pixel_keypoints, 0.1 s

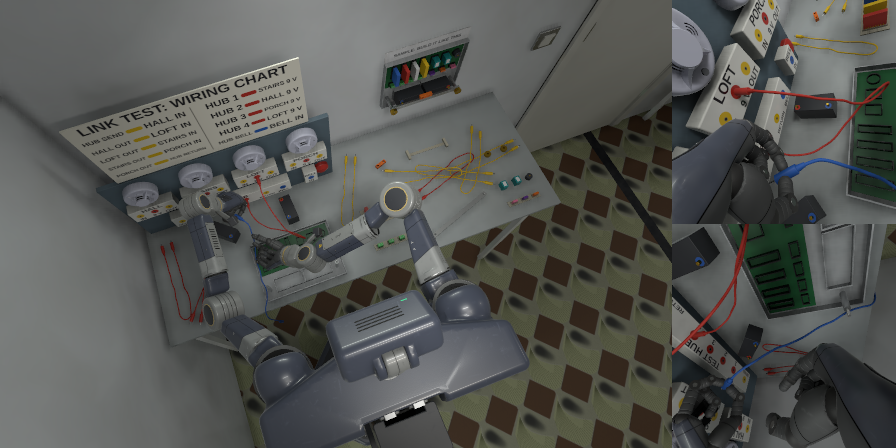R -251 54 1320, -86 -46 21, -10 56 82, 16, tips 15 25 124, 15 68 125, 7 44 74, -10 40 66, -22 39 60. L -328 -22 1403, -1 51 86, -50 74 -45, 1, tips 18 -35 106, 19 -55 108, 7 -45 63, -10 -43 55, -22 -42 51. Base. Camera 1474, -3 -36 -93

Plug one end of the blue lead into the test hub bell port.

R452551500419521503420528497t500499500i500500500m500500500r500500500l501500500 L394458500401490502403487498t502488493i502512492m500500500r500500500l501501501 B500500500
